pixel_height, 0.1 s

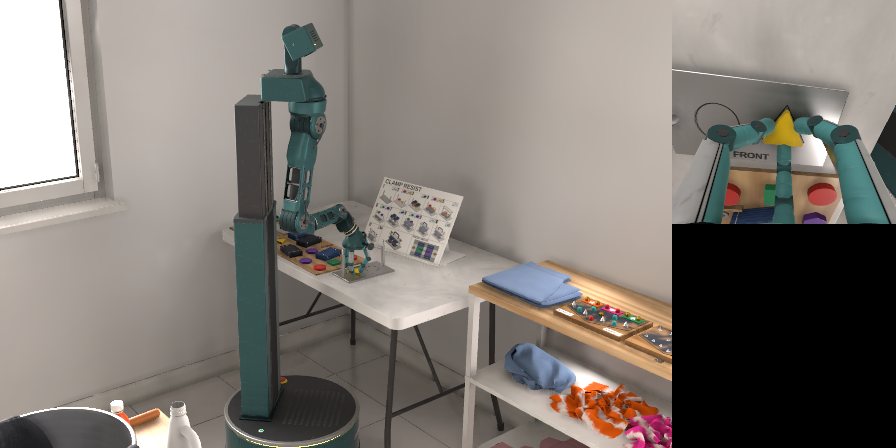R 68 1261 3183, 0 100 0, -98 0 -20, 27, tips 0 -21 152, 19 11 152, -20 11 152. Base. Camera 1288, 0 32 95, 100 0 0

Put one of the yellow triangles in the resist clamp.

R354268027500500500485t500502499i497498499m503498499 B500500500
